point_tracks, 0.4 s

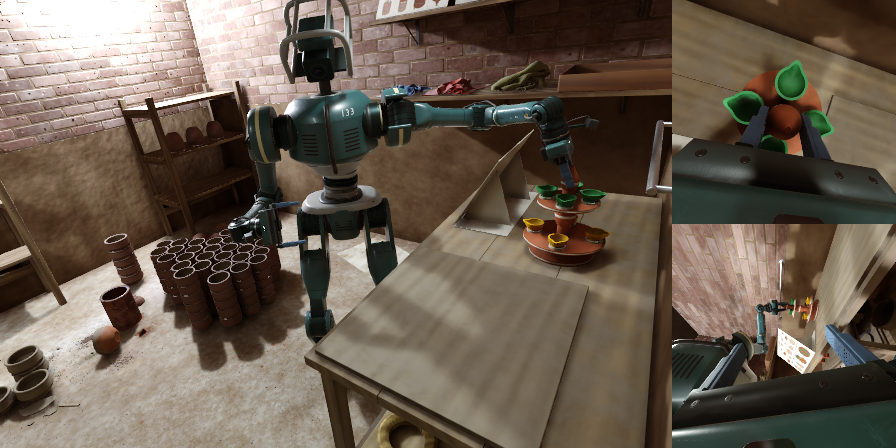R -115 -3 1144, 95 -13 -28, 15 98 8, 110. L 660 -123 1041, 42 89 18, -56 42 -71, 43. Base. Camera 655, -13 -89 -43
0: (262.8, 226.8, 1.177)
1: (294.3, 201.2, 1.139)
2: (301.1, 242.7, 1.149)
10: (556.5, 139.6, 1.019)
11: (568.5, 183.1, 1.019)
12: (571.0, 175.6, 1.063)
base: (0.000, 0.000, 0.000)

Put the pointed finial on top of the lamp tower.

0: (262.9, 226.9, 1.177)
1: (294.4, 201.2, 1.138)
2: (301.2, 242.7, 1.149)
10: (556.3, 139.6, 1.019)
11: (568.1, 184.0, 1.013)
12: (571.3, 174.8, 1.069)
